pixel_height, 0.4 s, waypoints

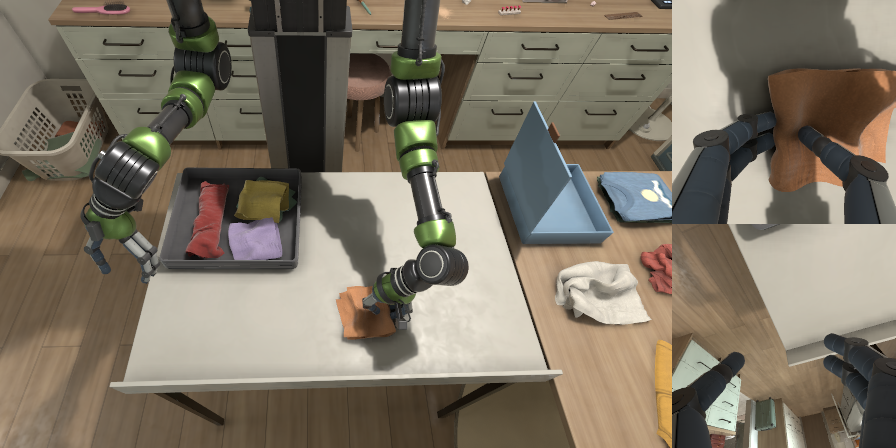R -399 706 348, 2 91 -42, 98 -9 -16, 77, tips 0 -48 145, 12 46 146, -12 46 146. L 145 849 327, 0 100 0, -100 0 -2, 21, tips 0 23 145, 12 -15 148, -12 -15 147. Base. Camera 868, 3 83 55, 100 -3 0

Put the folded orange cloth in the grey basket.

R125269161500500500501t500500500i500500500m500500500 L385309015500500499491t500500500i500510499m500507500 B500500500
